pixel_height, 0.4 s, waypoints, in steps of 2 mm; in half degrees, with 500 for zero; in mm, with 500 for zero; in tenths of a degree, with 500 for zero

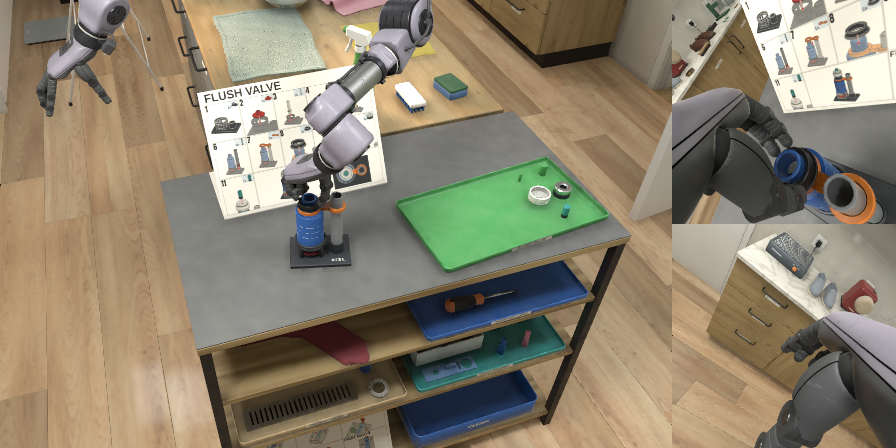R -545 758 1180, 0 100 0, -95 0 -32, 96, tips 15 -12 123, 26 105 124, 5 106 125, -16 106 122, -40 102 103. L -55 898 1039, 1 100 0, 84 -1 -55, 42, tips 15 -21 124, 23 -78 125, 5 -77 125, -12 -43 57, -28 -40 52. Base. Camera 1916, 0 68 73, 100 0 0

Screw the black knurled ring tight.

R077103579500500500500t500500500i500500500r500500500 L310195510499401501506t500504500i500499500m500498500r500502506l501502505 B500500500
